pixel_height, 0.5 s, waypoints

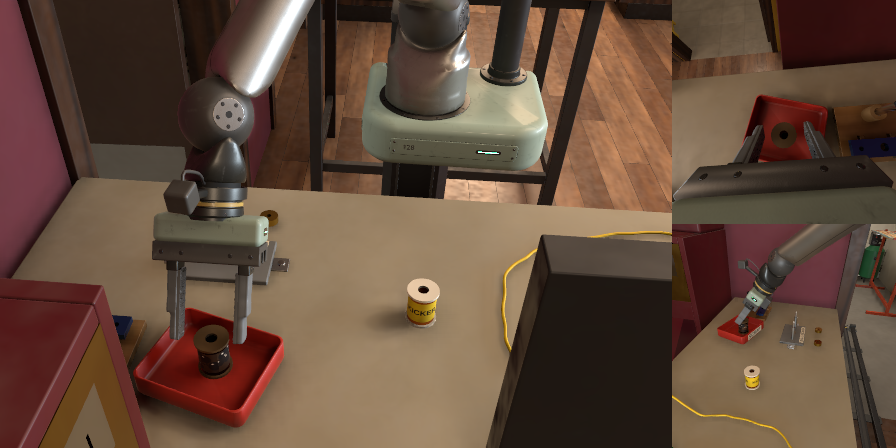R -131 535 483, -5 83 -55, -100 0 9, 56. Camera 601, 0 63 78, 100 -1 0

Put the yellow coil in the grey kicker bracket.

R279256146502481500500
